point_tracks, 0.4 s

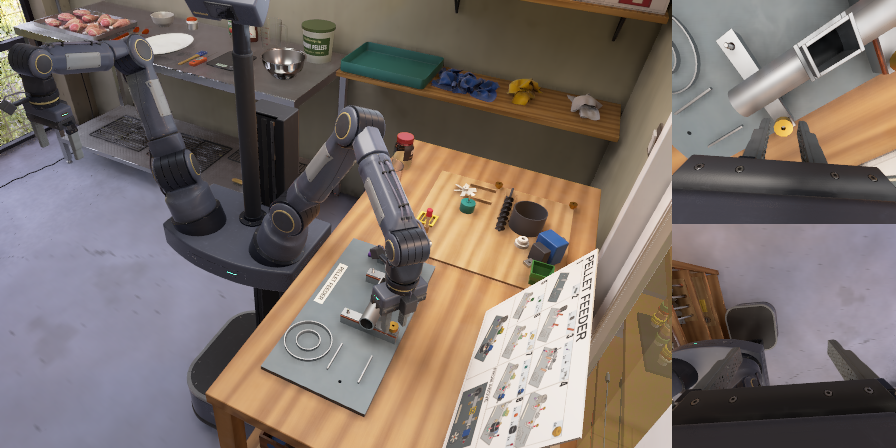R -696 -193 1246, -5 78 62, -90 -31 31, 110. L 128 220 1091, -5 78 62, 89 -25 38, 34. Base. Camera 910, 5 -78 -62
0: (44.9, 102.7, 1.171)
1: (78.9, 153.7, 1.226)
2: (41.6, 140.3, 1.266)
10: (399.8, 283.9, 1.016)
11: (403.1, 318.1, 1.101)
12: (382.4, 326.2, 1.080)
base: (0.000, 0.000, 0.000)

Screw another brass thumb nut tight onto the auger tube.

0: (44.7, 102.7, 1.171)
1: (78.7, 153.6, 1.226)
2: (41.3, 140.3, 1.266)
10: (419.8, 270.7, 1.014)
11: (421.2, 304.0, 1.104)
12: (401.7, 316.0, 1.074)
